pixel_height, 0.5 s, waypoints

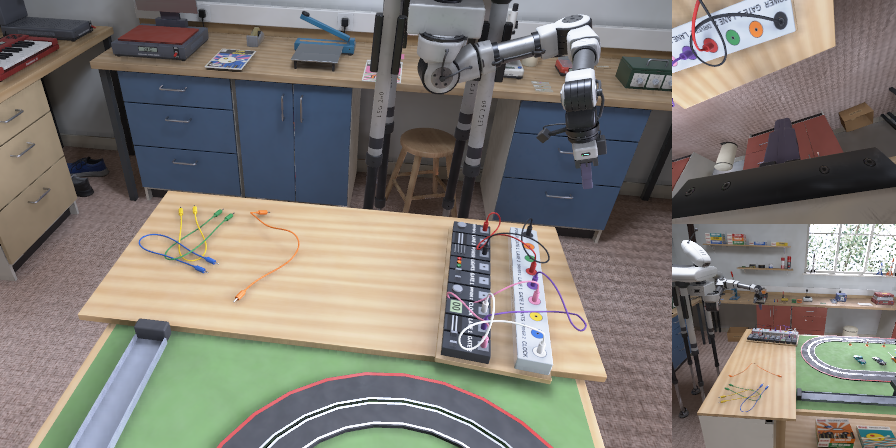R 615 643 1081, 33 94 -9, 27 -1 96, 0. Base. Camera 890, 1 58 81, 100 -2 0

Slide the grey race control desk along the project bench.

R586182248 B507564500
